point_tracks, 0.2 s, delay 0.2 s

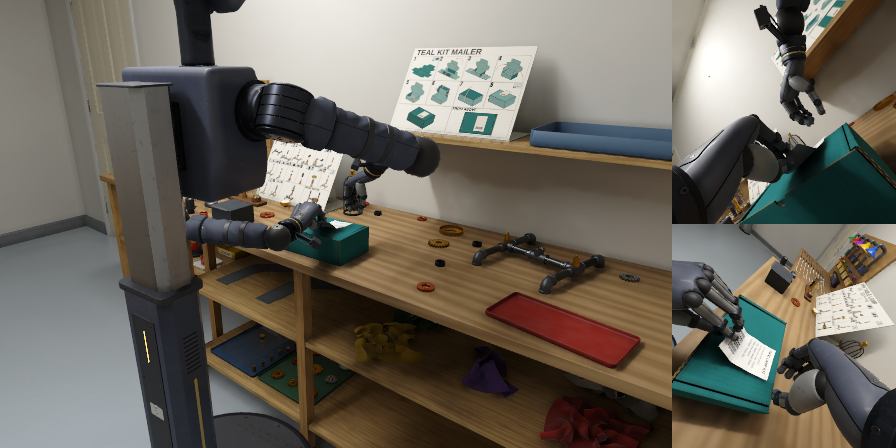R 63 -49 1527, 1 94 33, -67 -24 70, 24, tips 15 27 125, 21 66 125, 4 66 125, -13 68 122, -27 69 109. L -45 -7 1490, 34 25 91, -32 94 -14, 0, tips 16 -41 124, 22 -51 126, 4 -52 125, -12 -47 121, -27 -49 110. Base. Camera 1381, -1 -94 -33
0: (355.0, 170.8, 1.488)
1: (359.8, 209.1, 1.512)
2: (350.0, 206.2, 1.543)
3: (0.015, 0.027, 0.125)
4: (0.021, 0.066, 0.125)
5: (0.004, 0.066, 0.125)
6: (-0.013, 0.068, 0.122)
7: (-0.027, 0.069, 0.109)
10: (305.0, 210.1, 1.381)
11: (319.3, 223.7, 1.489)
12: (321.4, 217.6, 1.491)
13: (0.016, -0.041, 0.124)
14: (0.022, -0.051, 0.126)
15: (0.004, -0.052, 0.125)
16: (-0.012, -0.047, 0.121)
17: (-0.027, -0.049, 0.110)
base: (0.000, 0.000, 0.000)

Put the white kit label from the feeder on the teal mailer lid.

0: (355.1, 170.7, 1.488)
1: (359.8, 209.1, 1.512)
2: (350.2, 206.1, 1.542)
5: (0.004, 0.066, 0.126)
6: (-0.013, 0.067, 0.122)
10: (305.9, 210.1, 1.379)
11: (318.9, 223.6, 1.488)
12: (320.9, 217.6, 1.491)
13: (0.018, -0.053, 0.119)
14: (0.021, -0.043, 0.123)
15: (0.004, -0.047, 0.122)
16: (-0.013, -0.047, 0.121)
17: (-0.028, -0.049, 0.110)
base: (0.000, 0.000, 0.001)
